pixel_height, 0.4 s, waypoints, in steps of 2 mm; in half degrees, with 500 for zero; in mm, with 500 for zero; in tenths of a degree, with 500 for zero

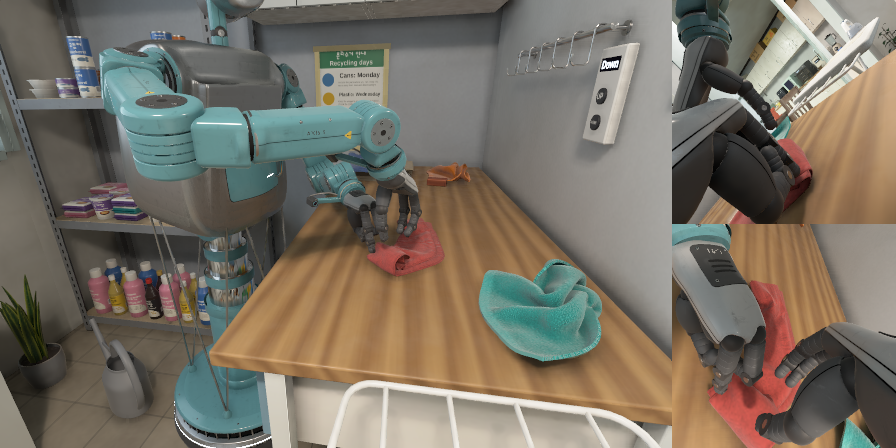R 107 249 611, -6 100 -5, 72 7 69, 43, tips 15 18 124, 21 75 125, 4 76 125. L 69 295 640, 22 83 -52, -33 56 76, 0, tips 21 -44 80, 17 -47 124, 6 -43 74. Base. Camera 1163, -1 36 93, 100 2 0

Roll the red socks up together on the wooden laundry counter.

R386233457522500477501t500500500i500500500m500500500 L371246434t500500500i500499501m500500500 B500500500
